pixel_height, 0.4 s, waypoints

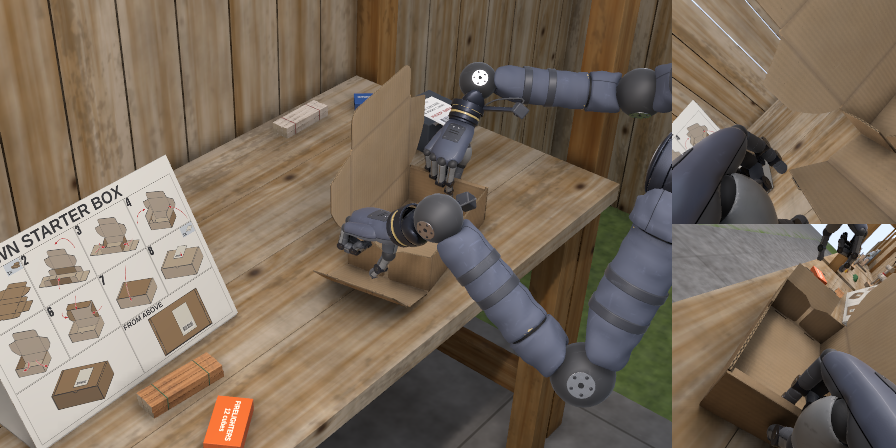R 231 1129 1707, -5 100 -8, -52 -10 -85, 1, tips 13 31 124, 17 49 123, 6 46 62, -10 42 56, -22 42 51. L 51 1042 1376, -25 96 14, 66 27 -70, 30, tips 15 -16 124, 15 -78 125, 6 -44 74, -10 -40 66, -21 -39 60. Base. Camera 1180, 0 58 82, 100 -1 0

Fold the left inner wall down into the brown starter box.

R449197038499500499499t505534484i506474483m500499500r500500500l501499501 L358274125514477489501t500500500i500500500m500500500l500500500 B500500500
